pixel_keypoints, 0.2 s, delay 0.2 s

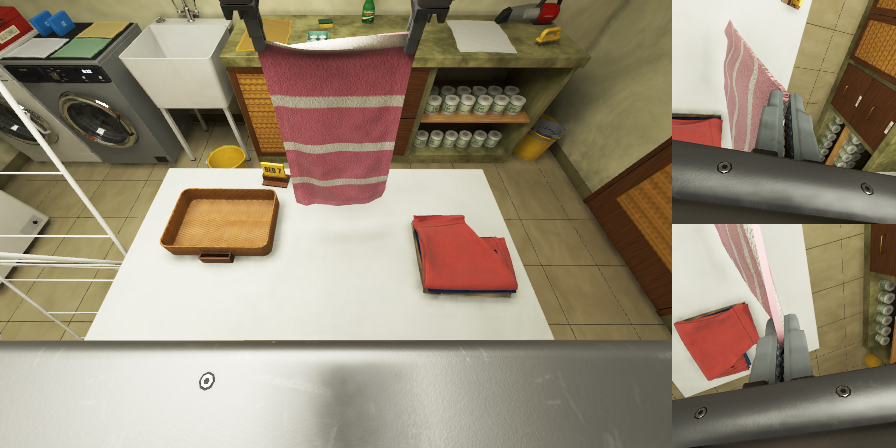R 138 -333 452, 0 26 96, -1 -96 26, 3. L -139 -333 446, 0 26 96, -1 -96 26, 4. Base. Head 0 58. Camera 788, 0 -53 -85

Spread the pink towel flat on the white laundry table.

R590142614568241597568230588 L410138617430228590430240599
